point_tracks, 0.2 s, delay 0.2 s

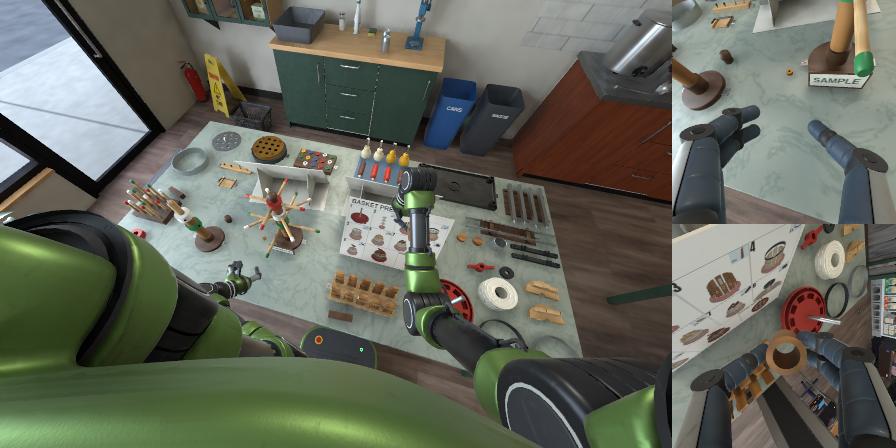R 273 23 794, 42 70 58, 65 22 -73, 29, tips 0 -23 144, 12 22 146, -12 25 146. L -361 177 912, -8 -31 95, 96 24 16, 52, tips 0 35 145, 12 -34 147, -12 -34 146. Base. Camera 1009, 0 -50 -86
0: (403.8, 204.2, 0.725)
1: (405.7, 227.9, 0.812)
2: (418.3, 231.2, 0.776)
3: (0.000, -0.023, 0.144)
4: (0.012, 0.022, 0.146)
5: (-0.012, 0.025, 0.146)
10: (236.7, 283.3, 0.799)
11: (255.5, 268.3, 0.918)
12: (237.4, 264.6, 0.906)
13: (0.000, 0.035, 0.145)
14: (0.012, -0.034, 0.147)
15: (-0.012, -0.034, 0.146)
base: (0.000, 0.000, 0.000)

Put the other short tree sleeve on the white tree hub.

0: (389.9, 204.3, 0.600)
1: (387.6, 220.5, 0.712)
2: (395.4, 227.7, 0.695)
3: (0.000, 0.003, 0.132)
4: (0.012, 0.000, 0.138)
5: (-0.012, 0.001, 0.138)
10: (236.8, 282.9, 0.800)
11: (255.5, 268.1, 0.919)
12: (237.5, 264.4, 0.907)
13: (0.000, 0.034, 0.145)
